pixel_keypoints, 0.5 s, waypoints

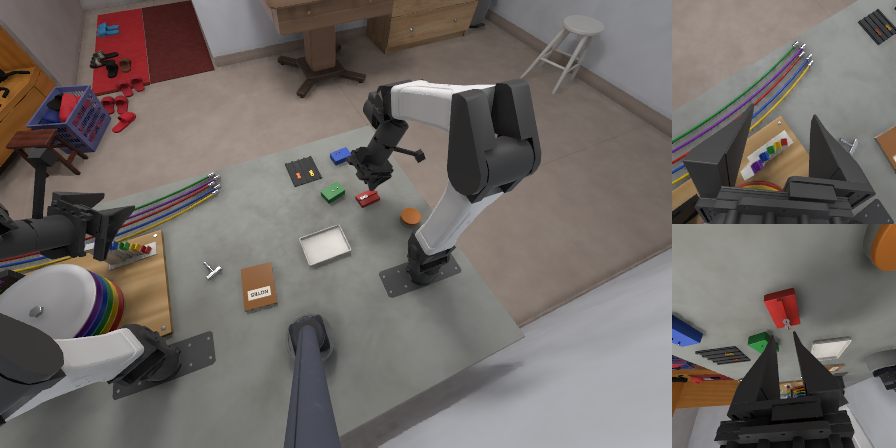R 95 -108 728, -37 61 70, 43 78 -45, 24. L -472 -46 568, 18 -18 97, 93 35 -11, 75. Camera 1430, 0 -52 -86

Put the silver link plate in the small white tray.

R549403528525445524532462525
